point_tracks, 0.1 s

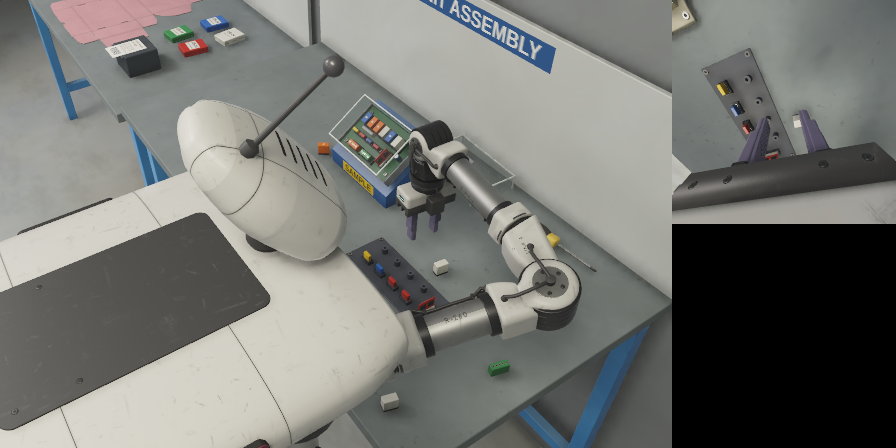R 179 11 1378, 2 73 68, 90 -31 31, 42. Base. Camera 1044, -1 -73 -68
0: (426.1, 183.5, 1.296)
1: (408.7, 232.9, 1.369)
2: (434.3, 223.5, 1.388)
base: (0.000, 0.000, 0.000)

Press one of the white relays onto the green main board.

0: (444.2, 198.3, 1.291)
1: (425.8, 247.4, 1.363)
2: (451.4, 238.1, 1.382)
